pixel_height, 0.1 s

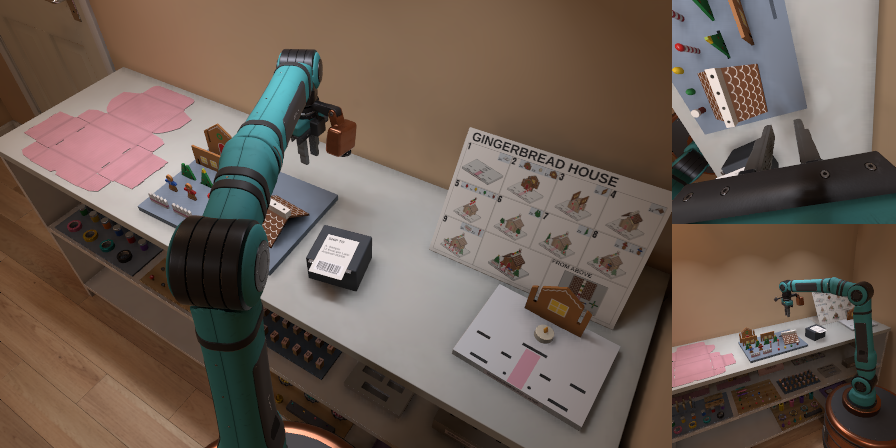R -99 786 993, 1 100 -1, 57 0 82, 28. Camera 959, -3 72 69, 100 5 0

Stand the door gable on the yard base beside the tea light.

R281142172501499501500
